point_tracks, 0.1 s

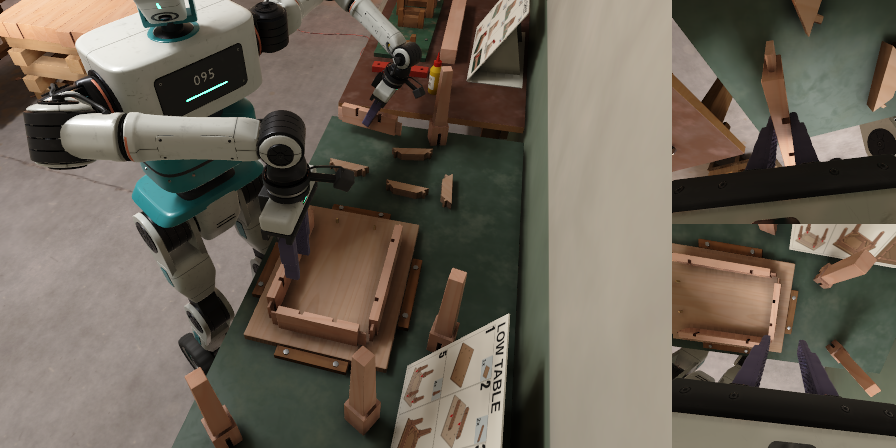R -66 62 865, 2 68 73, -27 71 -65, 44. L 102 -323 1550, -34 49 80, -46 66 -59, 20. Base. Camera 1765, -3 -68 -73
0: (290.4, 210.4, 0.777)
1: (302.4, 245.4, 0.886)
2: (290.6, 273.5, 0.844)
10: (384.4, 91.0, 1.453)
11: (365.3, 121.7, 1.538)
12: (370.7, 114.8, 1.561)
base: (0.000, 0.000, 0.000)

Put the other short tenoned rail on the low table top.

0: (290.5, 210.6, 0.777)
1: (302.5, 245.6, 0.886)
2: (290.7, 273.7, 0.844)
10: (384.4, 92.9, 1.406)
11: (365.7, 122.7, 1.495)
12: (368.4, 119.1, 1.507)
